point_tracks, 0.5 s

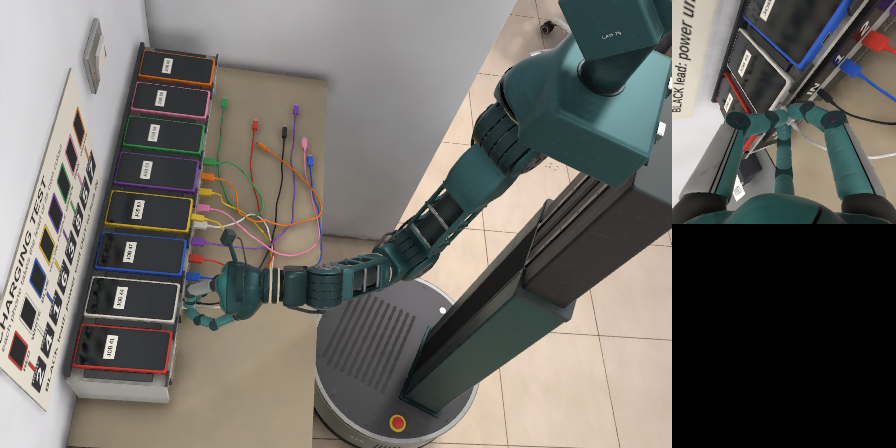R -254 140 1129, -84 27 47, 54 37 75, 4, tips 0 -3 148, 12 7 152, -12 7 152. Base. Camera 1228, 17 -47 -87
0: (243.0, 287.8, 1.072)
1: (185.2, 301.0, 1.120)
2: (194.8, 304.8, 1.138)
3: (0.000, -0.003, 0.148)
4: (0.012, 0.007, 0.152)
5: (-0.012, 0.007, 0.152)
base: (0.000, 0.000, 0.000)

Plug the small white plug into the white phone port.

0: (240.8, 287.9, 1.073)
1: (183.8, 301.4, 1.122)
2: (192.0, 304.6, 1.137)
3: (0.000, -0.001, 0.147)
4: (-0.004, -0.002, 0.143)
5: (0.004, -0.002, 0.143)
